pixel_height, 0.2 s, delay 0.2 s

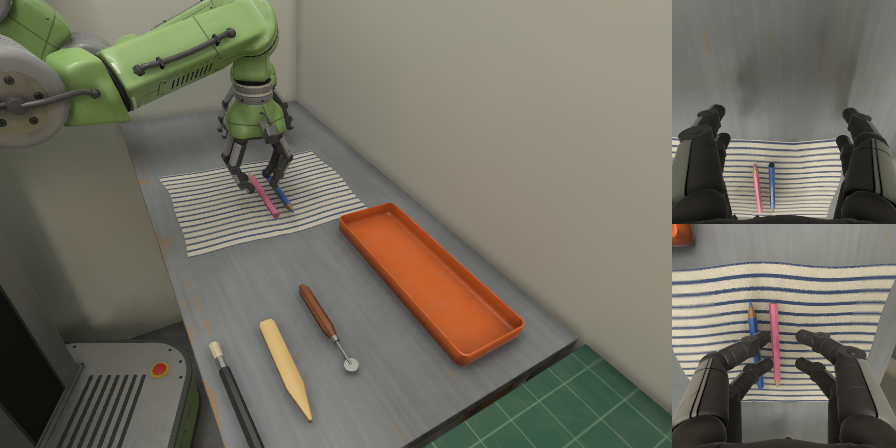R -112 386 619, 0 100 1, -88 1 -47, 27, tips 18 -22 147, 18 21 147, -18 21 146, -18 -21 146. L -153 389 849, 0 100 -1, 89 0 46, 126, tips 18 74 147, 18 -74 147, -18 -74 146, -18 74 146. Base. Camera 448, 5 61 79, 100 -7 0

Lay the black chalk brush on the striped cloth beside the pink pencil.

R252219060499498500502t500499500i500501500m500501500r500499500 L255124059500500500500t500499500i500500500m500500500r500500501 B500500500
